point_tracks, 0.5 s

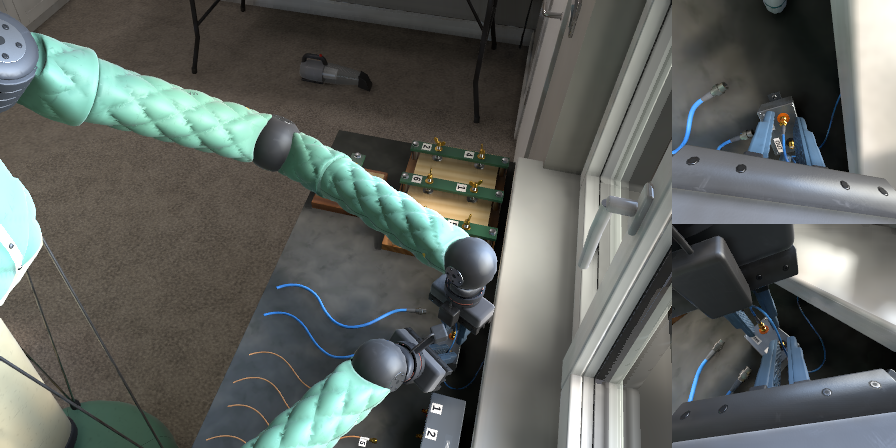R 204 241 1177, 65 6 76, 59 59 -55, 10. L 227 207 1218, 1 68 73, 69 53 -50, 26. Camera 1931, 0 -68 -73
0: (408.7, 359.8, 1.086)
1: (439.2, 347.3, 1.185)
2: (450.4, 358.6, 1.169)
10: (461.9, 293.6, 1.130)
11: (462.6, 338.4, 1.206)
12: (443.9, 323.7, 1.229)

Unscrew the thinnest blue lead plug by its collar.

0: (408.6, 360.0, 1.086)
1: (440.7, 349.3, 1.183)
2: (448.5, 357.2, 1.172)
10: (461.7, 293.7, 1.130)
11: (462.4, 338.4, 1.206)
12: (443.7, 323.8, 1.229)
